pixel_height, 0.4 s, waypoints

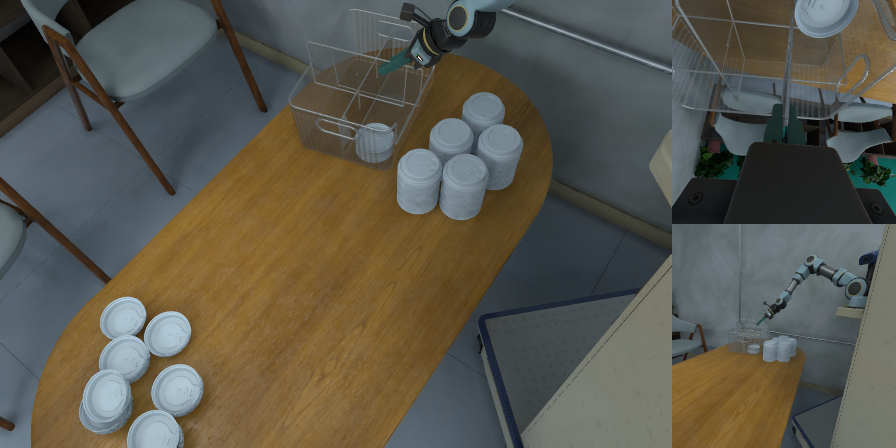R 31 879 950, -64 71 29, -42 0 -91, 2. Camera 1096, -7 84 53, 100 9 0

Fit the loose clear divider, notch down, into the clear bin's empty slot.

R385081175500500500498
